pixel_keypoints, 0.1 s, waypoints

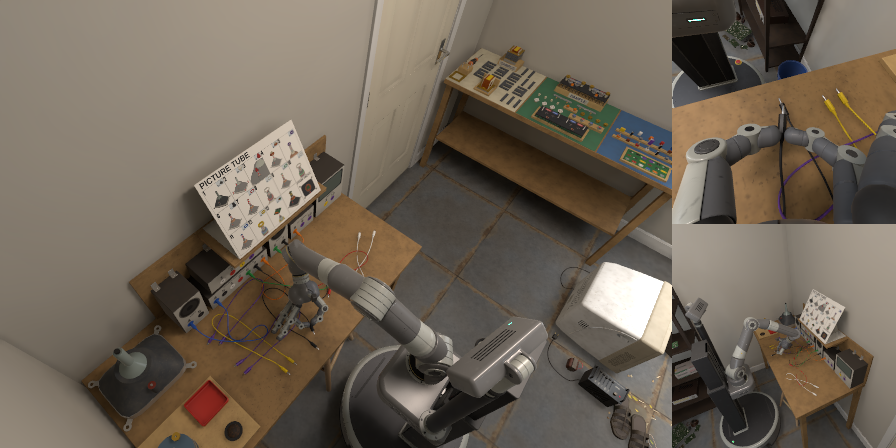R -96 373 1448, 16 96 22, -89 24 -39, 4, tips 0 -16 158, 30 125 157, 0 11 161, -30 127 155. Camera 1460, 7 -59 -81

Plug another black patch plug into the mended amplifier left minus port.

R467589489468637480464637484t500522484i500501499m500467473r500500500
